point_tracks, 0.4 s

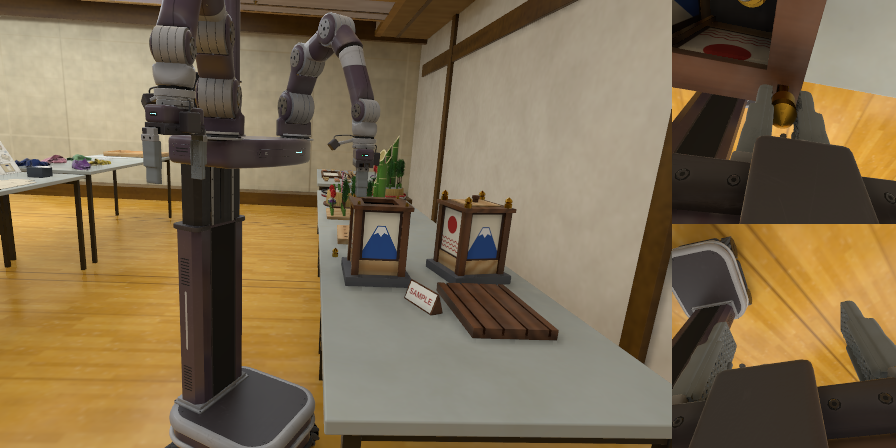R -296 -92 770, -5 97 22, -45 17 -88, 94. L 72 -91 1183, -5 98 22, 5 22 -97, 21. Base. Camera 443, 5 -97 -22
0: (174.5, 107.1, 0.744)
1: (199.0, 171.7, 0.820)
2: (150.8, 175.9, 0.720)
10: (362.5, 148.7, 1.157)
11: (360.8, 192.2, 1.162)
12: (359.2, 190.1, 1.203)
base: (0.000, 0.000, 0.000)

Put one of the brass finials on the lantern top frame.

0: (174.4, 107.2, 0.743)
1: (199.0, 171.8, 0.820)
2: (150.8, 176.0, 0.720)
10: (361.9, 151.1, 1.158)
11: (359.8, 194.0, 1.174)
12: (359.0, 192.9, 1.193)
